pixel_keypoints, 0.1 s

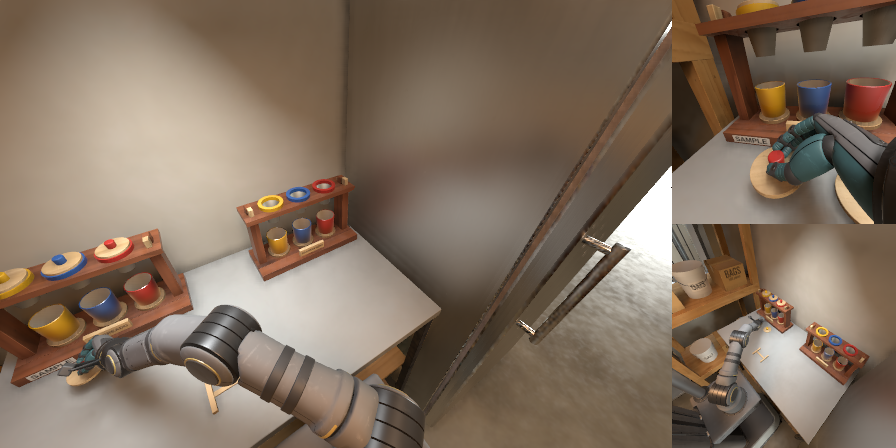R -603 336 619, -69 71 14, -44 -57 70, 15, tips 13 25 105, 20 52 106, 6 53 105. Base. Camera 710, 0 -78 -62

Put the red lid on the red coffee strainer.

R297630489267685498268675481t501509498i499495498m500498499 B500500500
